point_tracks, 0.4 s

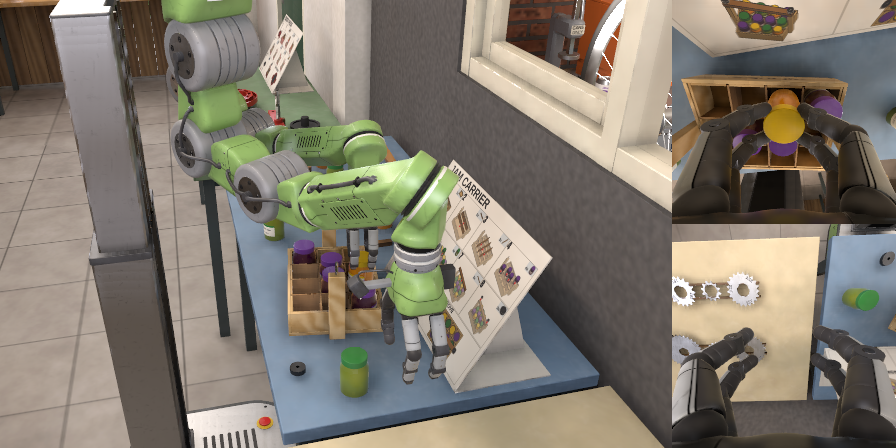R 105 179 920, 1 88 48, -23 -47 85, 66, tips 18 -41 147, 18 41 147, -18 41 147, -18 -41 147. L 52 70 1368, 0 87 49, 7 48 -87, 27, tips 18 22 146, 18 -22 146, -18 -21 146, -18 21 146. Base. Camera 841, -1 -88 -48
0: (414.5, 279.4, 0.862)
1: (420.8, 371.5, 0.883)
2: (400.4, 332.3, 0.957)
3: (0.018, -0.041, 0.147)
4: (0.018, 0.041, 0.147)
5: (-0.018, 0.041, 0.147)
6: (-0.018, -0.041, 0.147)
10: (361.3, 205.3, 1.310)
11: (361.5, 262.7, 1.348)
12: (359.2, 250.7, 1.389)
13: (0.018, 0.022, 0.146)
14: (0.018, -0.022, 0.146)
15: (-0.018, -0.021, 0.146)
16: (-0.018, 0.021, 0.146)
base: (0.000, 0.000, 0.000)

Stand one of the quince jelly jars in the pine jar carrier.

0: (414.6, 279.4, 0.862)
1: (420.8, 371.5, 0.883)
2: (400.4, 332.3, 0.957)
10: (361.1, 218.9, 1.326)
11: (361.1, 273.4, 1.370)
12: (359.5, 265.1, 1.398)
13: (0.019, 0.008, 0.141)
14: (0.020, -0.003, 0.139)
15: (-0.016, -0.002, 0.139)
16: (-0.016, 0.003, 0.139)
